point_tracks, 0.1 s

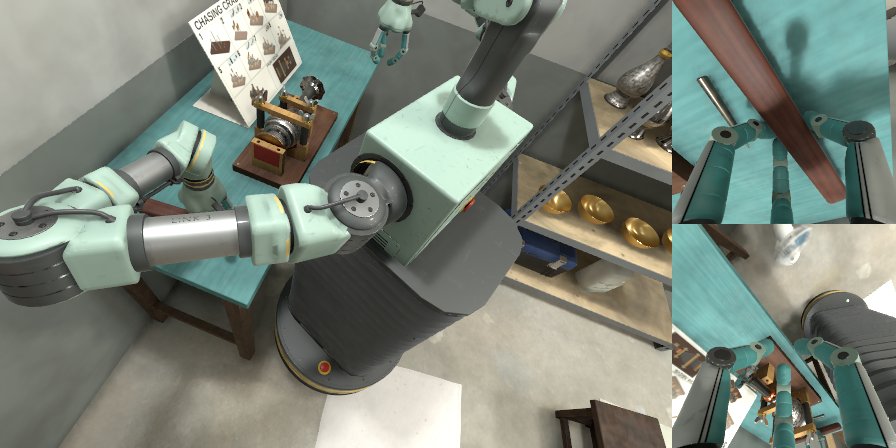R 136 -481 936, -18 53 83, 10 85 -52, 28, tips 0 -22 147, 19 11 147, -19 11 147. L -301 -9 770, -19 53 83, -25 79 -56, 26, tips 0 32 147, 11 -12 142, -11 -12 142. Base. Camera 1522, 18 -53 -83
0: (396.1, 11.7, 0.836)
1: (380.7, 51.5, 0.948)
2: (383.6, 61.1, 0.923)
3: (0.000, -0.022, 0.147)
4: (0.019, 0.011, 0.147)
5: (-0.019, 0.011, 0.147)
10: (200.3, 188.2, 0.671)
11: (203.6, 227.2, 0.757)
12: (212.7, 211.8, 0.783)
13: (0.000, 0.032, 0.147)
14: (0.011, -0.012, 0.142)
15: (-0.011, -0.012, 0.142)
base: (0.000, 0.000, 0.000)

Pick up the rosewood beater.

0: (396.3, 11.7, 0.836)
1: (380.9, 51.5, 0.948)
2: (383.7, 61.1, 0.923)
3: (0.000, -0.021, 0.146)
4: (0.018, 0.010, 0.146)
10: (197.6, 176.3, 0.640)
11: (202.8, 215.8, 0.730)
12: (209.3, 205.2, 0.748)
13: (0.000, 0.003, 0.134)
14: (0.013, 0.008, 0.138)
15: (-0.012, 0.008, 0.137)
